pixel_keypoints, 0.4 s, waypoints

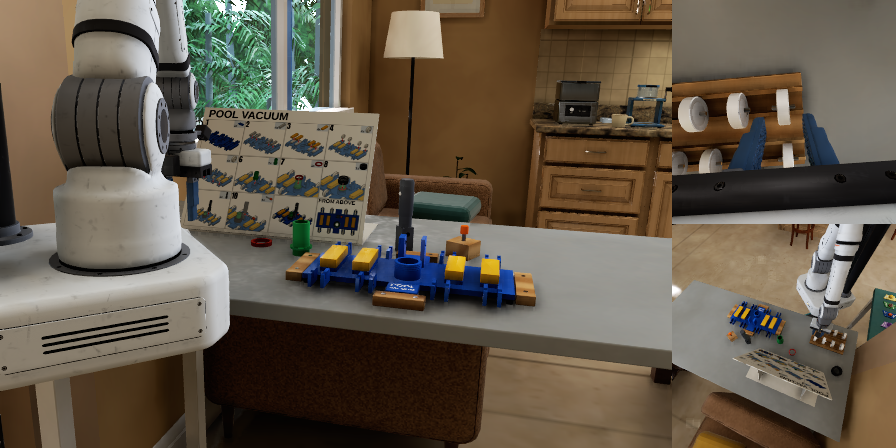R -291 -21 1125, -2 97 25, 97 8 -24, 36. Base. Camera 1169, 2 -97 -24

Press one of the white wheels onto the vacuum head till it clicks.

R342399504335491503357495505 B500500500
